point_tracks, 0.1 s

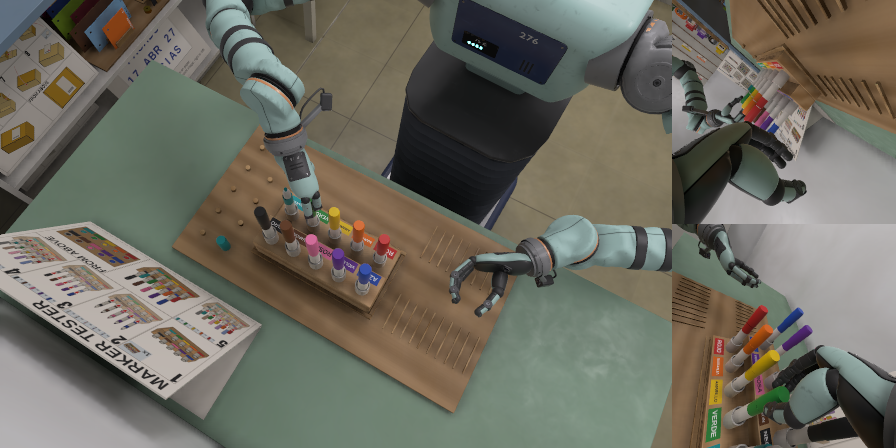R -43 -41 815, 5 37 93, 27 89 -37, 17, tips 13 22 104, 18 51 106, 3 52 105. L 213 127 774, -54 79 -29, 84 48 -26, 26, tips 13 -20 105, 18 -59 105, 4 -59 106. Base. Camera 922, -2 -34 -94
0: (301.3, 165.1, 0.704)
1: (306.8, 189.7, 0.822)
2: (312.1, 208.5, 0.809)
3: (0.013, 0.022, 0.104)
4: (0.018, 0.051, 0.106)
5: (0.003, 0.052, 0.105)
10: (500.7, 242.4, 0.808)
11: (480.8, 309.6, 0.768)
12: (454.6, 294.5, 0.780)
13: (0.013, -0.020, 0.105)
14: (0.018, -0.059, 0.105)
15: (0.004, -0.059, 0.106)
base: (0.000, 0.000, 0.000)

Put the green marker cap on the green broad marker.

0: (299.3, 160.9, 0.691)
1: (304.6, 184.6, 0.810)
2: (311.1, 207.5, 0.794)
3: (0.013, 0.018, 0.104)
4: (0.018, 0.057, 0.106)
5: (0.003, 0.057, 0.105)
10: (500.7, 242.5, 0.808)
11: (480.9, 309.7, 0.767)
12: (454.6, 294.5, 0.780)
